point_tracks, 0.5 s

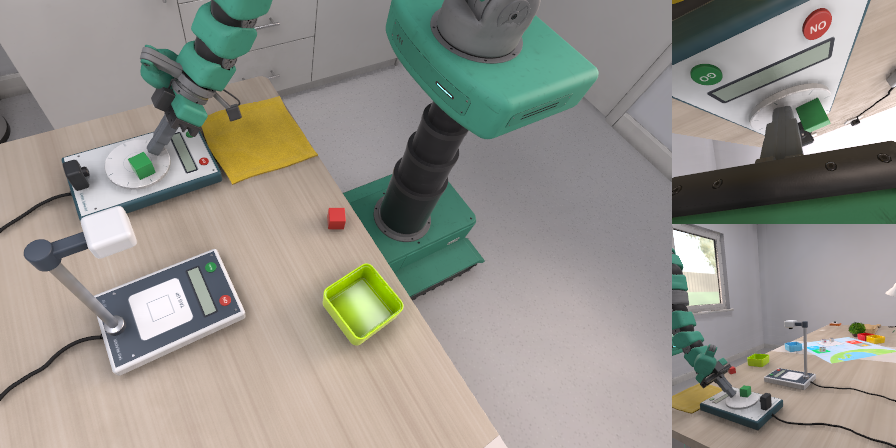R -330 -141 781, -62 70 34, 45 68 -57, 0. Camera 685, 11 -52 -85
0: (187.7, 92.8, 0.740)
1: (153.3, 142.6, 0.787)
2: (155.6, 149.0, 0.776)

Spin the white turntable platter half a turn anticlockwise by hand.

0: (160.7, 86.7, 0.743)
1: (128.5, 136.8, 0.791)
2: (130.5, 143.1, 0.779)
